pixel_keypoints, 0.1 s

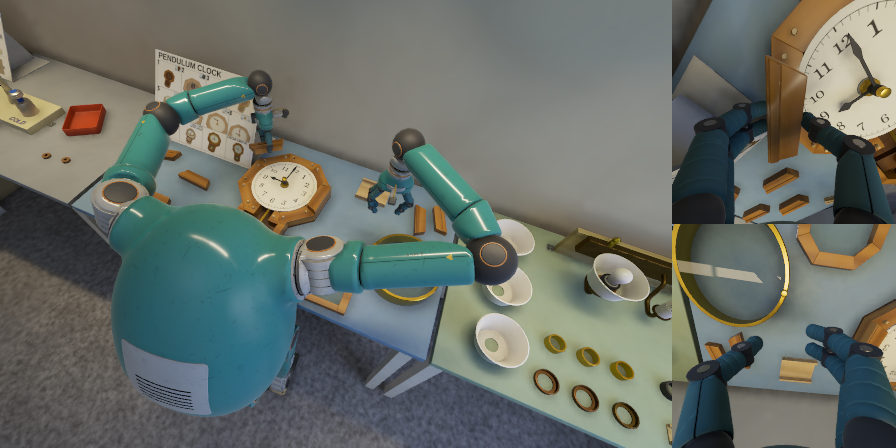R 145 -45 903, -8 57 82, -98 -21 5, 47, tips 0 -32 146, 12 32 147, -12 32 147. L -244 -285 1133, -8 57 82, 32 79 -52, 31, tips 0 25 145, 12 -24 146, -12 -23 146. Base. Camera 907, 7 -56 -82

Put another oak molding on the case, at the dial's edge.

R559432500562480500537471501t500499500i500501500m500501500 L438344526441389528439379521t500475490i500521493m500521492 B500500500
